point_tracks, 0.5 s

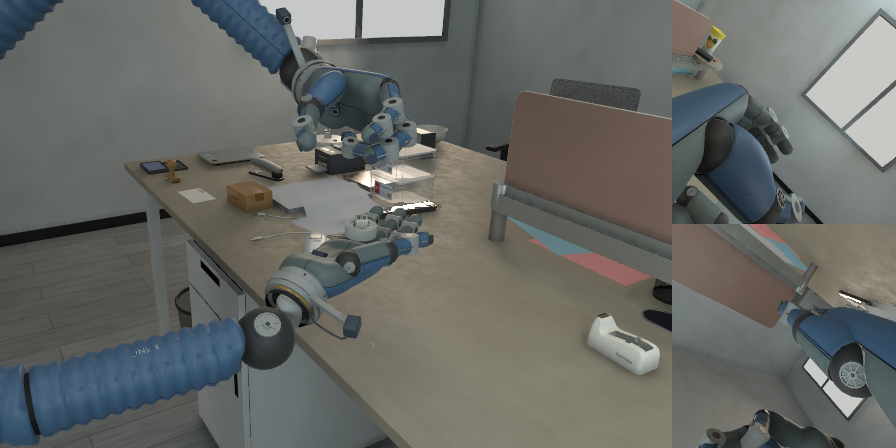R 69 -75 935, 29 -95 9, 42 22 88, 45, tips 92 165 119, 46 229 155, 8 245 162, -31 231 155. L 7 -115 813, -24 61 -75, -97 -8 25, 64, tips 26 -30 198, 42 -120 200, 11 -119 199, -18 -65 107. Camera 625, 2 -93 -37
0: (356.8, 248.3, 0.924)
1: (371.3, 168.7, 0.906)
2: (386.2, 180.7, 0.964)
3: (0.092, 0.165, 0.119)
4: (0.046, 0.229, 0.155)
5: (0.008, 0.245, 0.162)
6: (-0.031, 0.231, 0.155)
10: (358.9, 98.4, 0.904)
11: (310.5, 137.0, 0.823)
12: (370.2, 139.8, 0.803)
13: (0.026, -0.030, 0.198)
14: (0.042, -0.120, 0.200)
15: (0.011, -0.119, 0.199)
16: (-0.018, -0.065, 0.107)

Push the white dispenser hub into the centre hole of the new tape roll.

0: (356.8, 248.3, 0.924)
1: (371.4, 168.7, 0.907)
2: (386.2, 180.6, 0.964)
5: (0.008, 0.245, 0.163)
10: (357.8, 113.0, 0.915)
11: (317.6, 116.2, 0.804)
12: (379.0, 125.7, 0.796)
13: (0.026, -0.029, 0.198)
15: (0.011, -0.120, 0.199)
16: (-0.018, -0.064, 0.107)
